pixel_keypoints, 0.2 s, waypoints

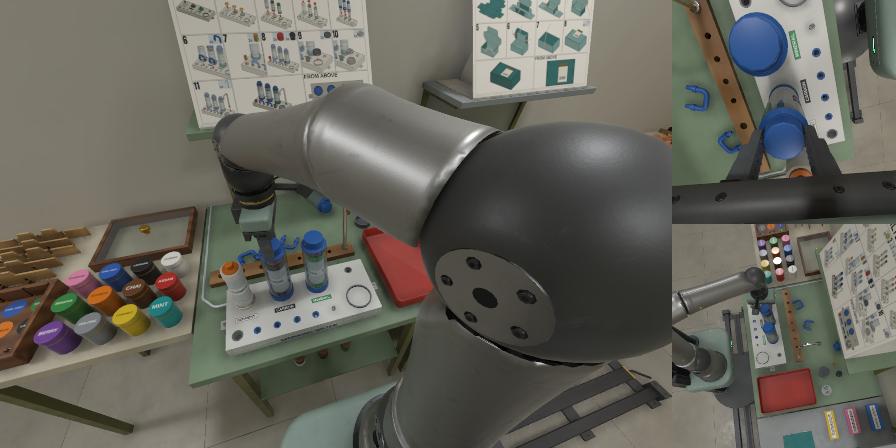R -136 44 523, 0 73 69, 10 68 -72, 41. Base. Camera 604, 0 -73 -69

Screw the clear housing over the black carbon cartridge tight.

R421460502435515497432545506 B500500500
